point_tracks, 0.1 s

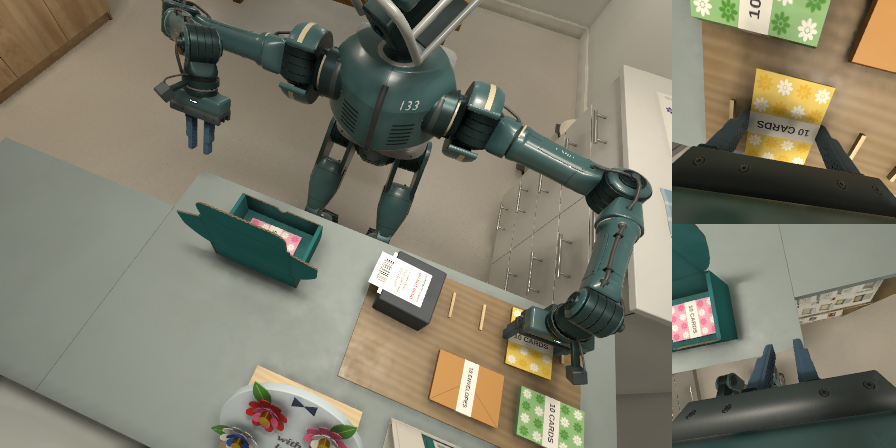R -301 -175 762, -25 76 60, -93 -37 8, 26. L 414 250 728, 1 52 85, -93 -30 20, 88. Base. Camera 741, 10 -47 -88
0: (199.9, 90.7, 0.689)
1: (208.6, 147.9, 0.760)
2: (190.1, 140.6, 0.764)
10: (561.7, 326.0, 0.626)
11: (504.1, 331.5, 0.739)
12: (557.5, 350.6, 0.718)
base: (0.000, 0.000, 0.000)

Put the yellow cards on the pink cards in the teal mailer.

10: (561.4, 325.5, 0.626)
11: (505.9, 331.8, 0.739)
12: (555.1, 349.3, 0.719)
